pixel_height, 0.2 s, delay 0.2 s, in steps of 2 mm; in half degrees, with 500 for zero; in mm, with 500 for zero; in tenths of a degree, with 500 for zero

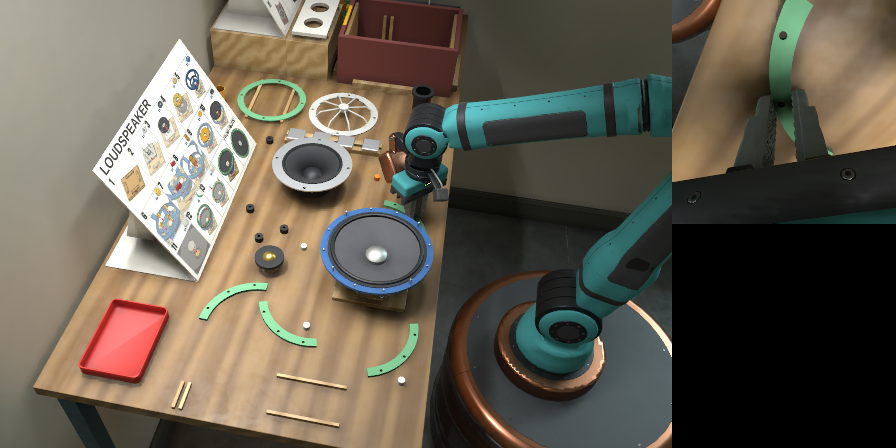R 193 1012 973, 0 100 0, -83 0 -56, 15. Base. Camera 1848, 2 73 68, 100 -3 0

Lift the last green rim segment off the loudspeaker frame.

R413212418500500500511 B500500500
